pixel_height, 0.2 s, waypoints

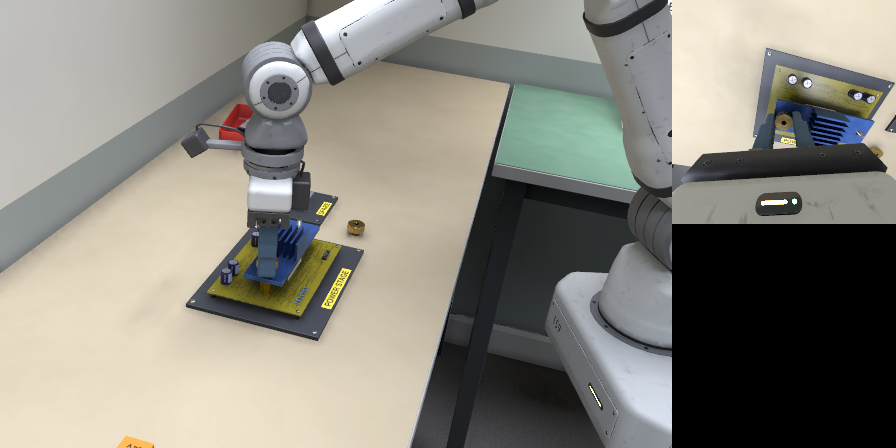R -38 475 769, 1 100 0, -4 0 100, 25. Base. Camera 540, 5 48 88, 100 -9 0

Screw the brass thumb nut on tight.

R267259064501561500476 B500500500
